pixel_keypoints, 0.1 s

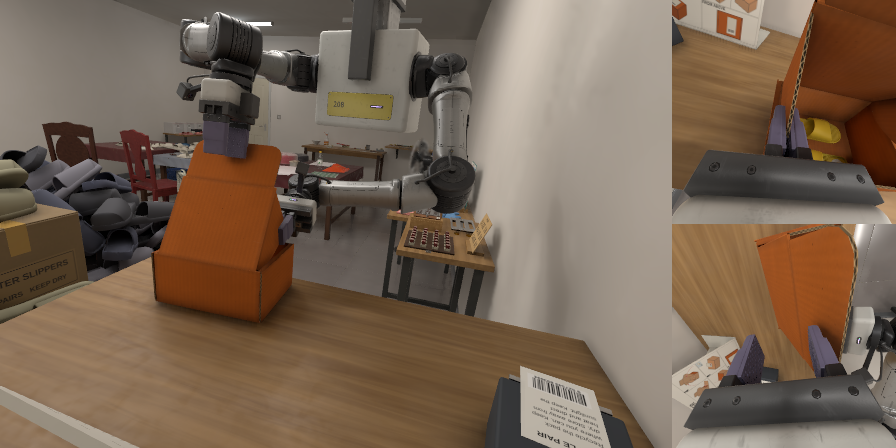R -190 -130 588, -12 98 14, 21 -11 97, 56. L -109 18 658, -21 53 -82, -98 -16 15, 2. Base. Camera 351, 8 -95 -30

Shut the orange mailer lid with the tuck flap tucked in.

R398288518381391519403397517 L461468500439511499447514501 B500500500
